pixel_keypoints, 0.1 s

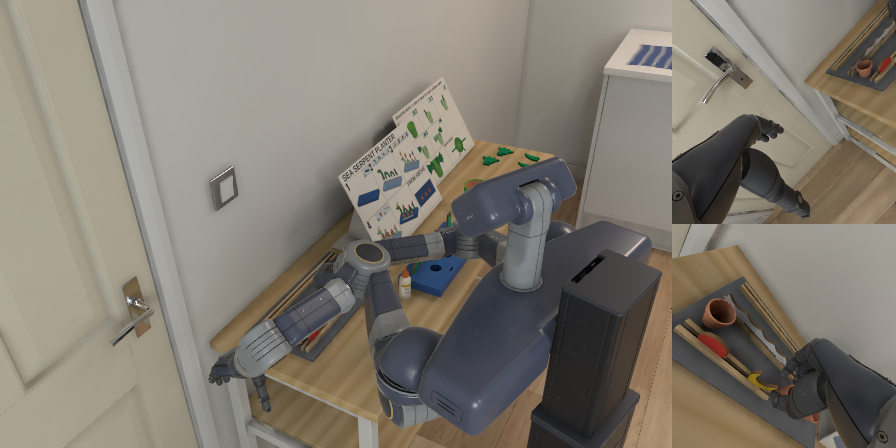R -5 192 1631, 22 64 73, -85 -25 46, 11, tips 15 29 125, 15 65 126, 7 43 74, -10 40 66, -22 39 59. L -174 327 1233, 5 84 55, 69 37 -63, 96, tips 15 12 123, 21 -106 124, 4 -106 125, -13 -107 122, -28 -104 102. Base. Camera 1891, -5 -83 -55

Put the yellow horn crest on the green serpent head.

R488579508504622506491614509t500500500i500500500m500500499r500500500l500500500 L403679500 B500500500
